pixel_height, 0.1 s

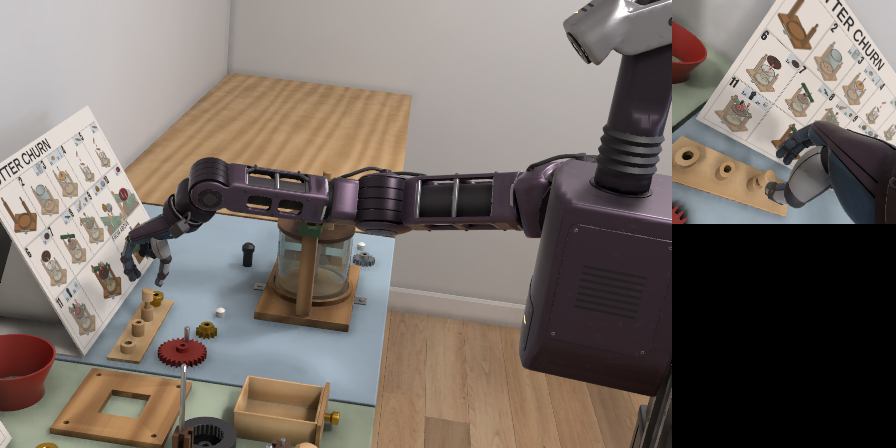R -239 626 1228, -1 100 2, -94 -1 34, 30, tips 13 18 104, 20 61 105, 5 61 105, -8 34 56, -18 33 50. Base. Camera 710, 4 38 92, 99 -10 0

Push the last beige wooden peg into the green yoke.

R147283071498500498499t500500500m500500500r500500500l501500499 B500500500
